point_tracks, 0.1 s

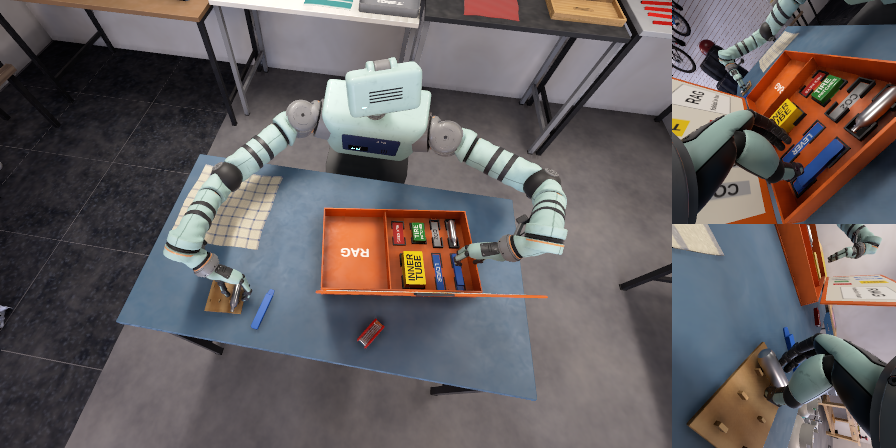R -276 193 871, -5 80 60, 100 8 -2, 31, tips 13 19 104, 18 61 105, 4 64 105. L 357 100 857, -1 48 88, 100 6 -1, 29, tips 12 -19 105, 18 -60 105, 3 -60 105. Base. Camera 879, 2 -49 -87
0: (228.0, 261.7, 0.799)
1: (225.2, 292.7, 0.871)
2: (243.7, 294.3, 0.870)
3: (0.013, 0.019, 0.104)
4: (0.018, 0.061, 0.105)
5: (0.004, 0.064, 0.105)
10: (486.3, 240.7, 0.752)
11: (476.2, 260.4, 0.857)
12: (458.0, 259.3, 0.857)
13: (0.012, -0.019, 0.105)
14: (0.018, -0.060, 0.105)
15: (0.003, -0.060, 0.105)
base: (0.000, 0.000, 0.000)

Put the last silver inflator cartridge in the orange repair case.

0: (227.9, 261.8, 0.799)
1: (226.1, 292.8, 0.871)
2: (242.6, 294.3, 0.870)
3: (0.013, 0.022, 0.104)
4: (0.018, 0.057, 0.105)
5: (0.004, 0.059, 0.105)
10: (486.3, 240.9, 0.752)
11: (476.1, 260.6, 0.857)
12: (458.0, 259.5, 0.858)
